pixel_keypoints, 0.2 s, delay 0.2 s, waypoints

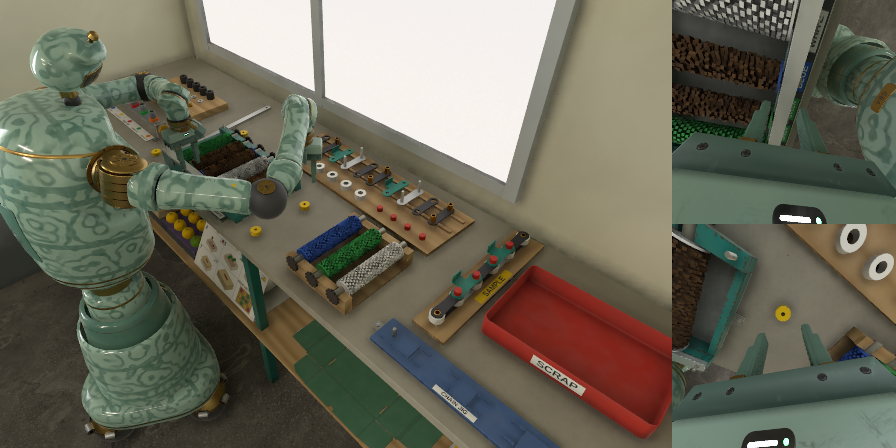R -94 -133 1337, 1 76 65, 100 2 -3, 48. L -456 -195 1450, 1 76 65, -73 45 -52, 38. Base. Camera 888, -2 -75 -66

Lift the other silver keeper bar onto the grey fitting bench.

R464376500455429500478430500 L348364511347420510363409510 B500500500
